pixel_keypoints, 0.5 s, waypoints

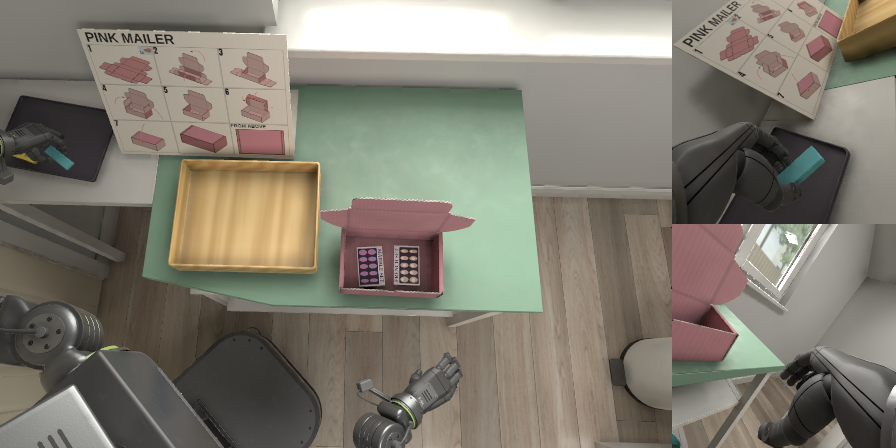R 194 284 937, 29 -10 95, 79 -53 -29, 55, tips 13 6 104, 17 73 105, 4 74 106, -11 74 102, -23 74 92. L -638 -159 1067, -1 27 96, -63 74 -22, 17, tips 13 -23 104, 19 -53 105, 5 -52 105, -8 -34 52, -17 -33 47. Base. Camera 1829, 0 -28 -96

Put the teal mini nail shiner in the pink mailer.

R589748500581721499610698501t500500500i500499500m500500500l499500499 L188356496217398498224388495t502482494i499510496m500509496r500500497l500499497 B500501500
